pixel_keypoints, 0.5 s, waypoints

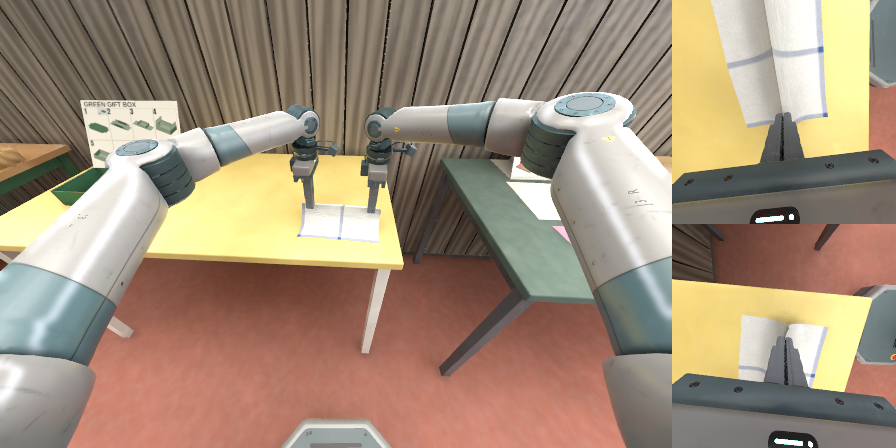R 114 -51 723, 0 75 66, -12 66 -74, 2. L -85 -67 741, 0 75 66, -12 66 -74, 2. Base. Head 0 41. Camera 508, 0 -75 -66

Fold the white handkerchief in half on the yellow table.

R540410477535460475535464485 L470404479473459475474452486 B500500500 E499500
